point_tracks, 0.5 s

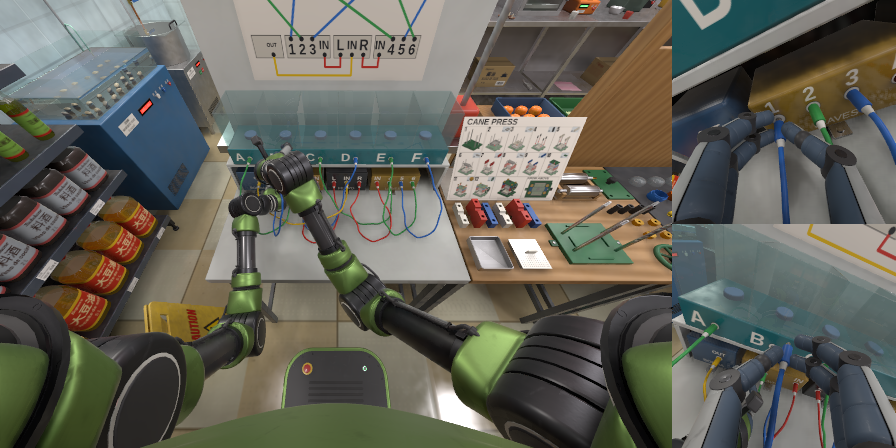R -170 -210 672, -4 -58 81, 90 -38 -22, 8, tips 0 -9 146, 12 20 147, -12 11 145. L -211 -148 869, -3 -55 83, 89 37 28, 6, tips 0 6 145, 12 -19 147, -12 -15 147. Base. Head 0 55. Camera 1503, 0 -57 -82
0: (270.9, 168.1, 0.574)
1: (274.6, 155.0, 0.675)
2: (282.4, 150.9, 0.668)
3: (0.000, -0.009, 0.146)
4: (0.012, 0.020, 0.147)
5: (-0.012, 0.011, 0.145)
10: (274.5, 199.2, 0.769)
11: (283.6, 186.2, 0.872)
12: (277.3, 183.5, 0.865)
13: (0.000, 0.006, 0.145)
14: (0.012, -0.019, 0.147)
15: (-0.012, -0.015, 0.147)
base: (0.000, 0.000, 0.000)
head: (-0.002, 0.958)

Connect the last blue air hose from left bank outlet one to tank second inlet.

0: (270.7, 168.0, 0.575)
1: (275.5, 154.4, 0.675)
2: (281.1, 151.4, 0.670)
3: (0.000, 0.004, 0.140)
4: (0.012, 0.019, 0.147)
5: (-0.012, -0.009, 0.135)
10: (275.7, 198.4, 0.774)
11: (282.9, 185.1, 0.876)
12: (278.1, 182.7, 0.870)
13: (0.000, -0.005, 0.140)
15: (-0.013, 0.005, 0.139)
